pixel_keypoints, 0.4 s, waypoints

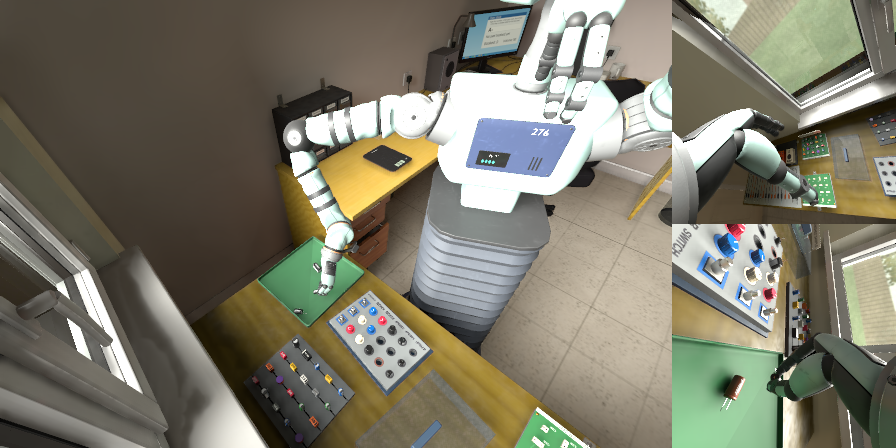R -48 206 956, -40 65 65, -1 70 -71, 3, tips 13 26 105, 13 47 105, 5 37 58. L 223 -141 321, 5 71 70, 30 -68 67, 81, tips 13 10 103, 18 -89 104, 3 -90 105. Base. Camera 875, -5 -71 -70

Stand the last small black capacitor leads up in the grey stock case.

R508573451501606455501613462t500506498i501495499m500500498 L779102500704272500720328499 B500499500
